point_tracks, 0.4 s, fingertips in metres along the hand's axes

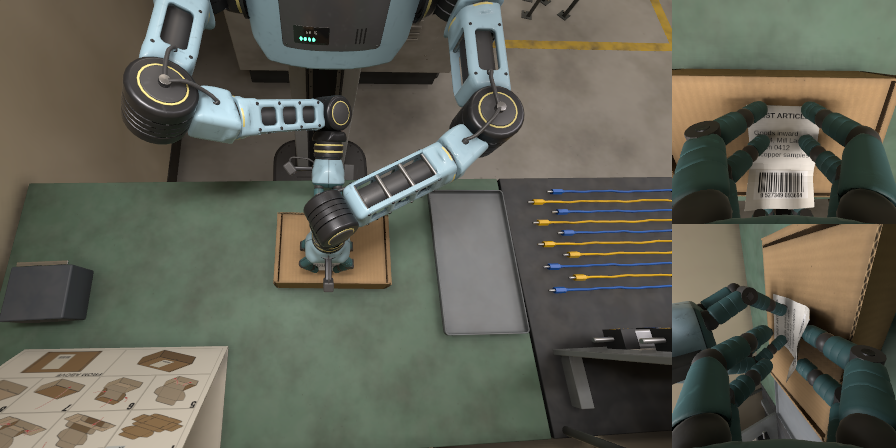R -19 -4 713, -3 97 24, -6 -25 97, 26, tips 19 -19 131, 19 24 131, -19 19 131, -19 -19 131. L -21 78 712, -6 39 92, -100 -2 -6, 30, tips 19 23 131, 19 -23 131, -19 -22 131, -19 23 131. Base. Camera 795, 6 -31 -95
0: (327.3, 164.3, 0.683)
1: (326.2, 223.8, 0.690)
2: (325.6, 218.5, 0.735)
3 thumb: (0.019, -0.019, 0.131)
4 index: (0.019, 0.024, 0.131)
5 middle: (-0.019, 0.019, 0.131)
6 ring: (-0.019, -0.019, 0.131)
10: (327.3, 240.0, 0.602)
11: (313.4, 259.2, 0.711)
12: (336.5, 259.4, 0.714)
13 thumb: (0.019, 0.023, 0.131)
14 index: (0.019, -0.023, 0.131)
15 middle: (-0.019, -0.022, 0.131)
16 ring: (-0.019, 0.023, 0.131)
base: (0.000, 0.000, 0.000)

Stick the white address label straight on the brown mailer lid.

0: (327.5, 154.6, 0.650)
1: (326.0, 216.2, 0.671)
2: (325.5, 210.2, 0.709)
3 thumb: (0.019, -0.020, 0.131)
4 index: (0.019, 0.017, 0.131)
6 ring: (-0.019, -0.020, 0.131)
10: (327.3, 240.6, 0.606)
11: (313.5, 259.9, 0.715)
12: (336.5, 260.1, 0.718)
14 index: (0.019, -0.022, 0.131)
15 middle: (-0.019, -0.025, 0.133)
16 ring: (-0.019, 0.024, 0.132)
